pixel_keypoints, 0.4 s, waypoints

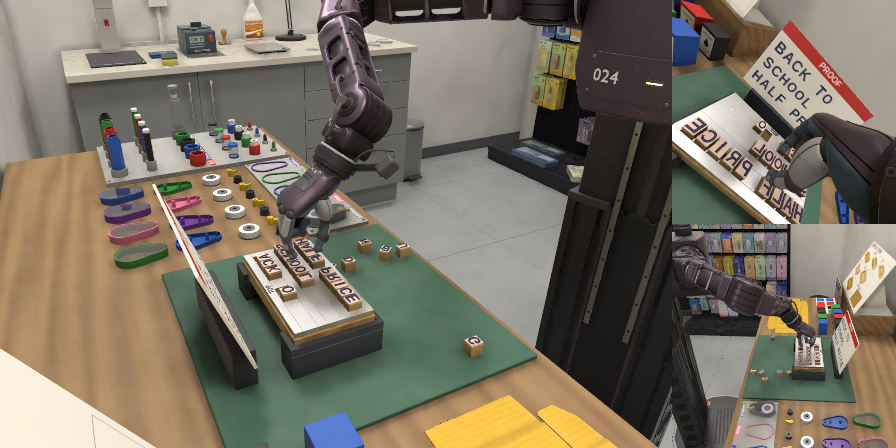R -43 35 751, -1 88 47, -88 22 -43, 15, tips 13 20 104, 13 59 105, 6 36 62, -8 34 55, -18 33 49. Base. Camera 491, 0 -89 -46

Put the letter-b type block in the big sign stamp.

R533408619529505620519516614t500500500i500500500m500501500r500500500l500500501 B500500500
